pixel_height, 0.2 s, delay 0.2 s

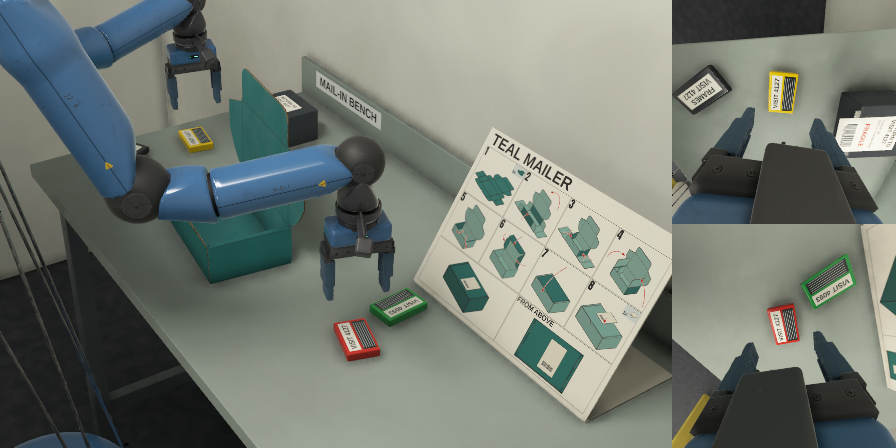R 42 944 1289, 0 100 1, 97 0 26, 80. L -286 944 1950, 1 100 3, 95 -2 32, 80. Base. Camera 1055, 1 54 84, 100 -1 0

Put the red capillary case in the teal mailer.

R357285111499498501500 L194095111497490502500 B500500500
